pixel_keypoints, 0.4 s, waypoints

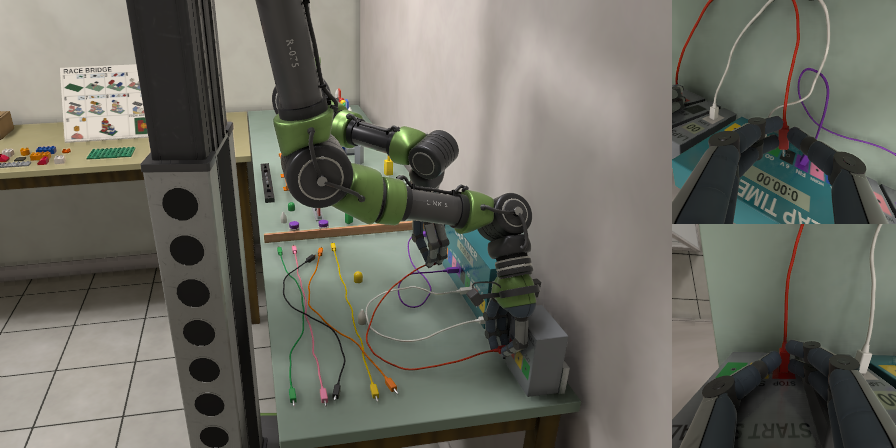R 302 218 1065, -3 88 47, -30 -46 84, 4, tips 0 -11 144, 12 10 147, -12 10 146. L 200 72 1246, 18 96 21, -37 -14 92, 5, tips 0 12 145, 12 -10 147, -12 -11 146. Base. Camera 1508, -2 -90 -44

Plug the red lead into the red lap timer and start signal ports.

R677596499669682501664672497t500514494i500487494m500487495 L585467501591548498596551503t500493497i500507497m500506498 B500500500
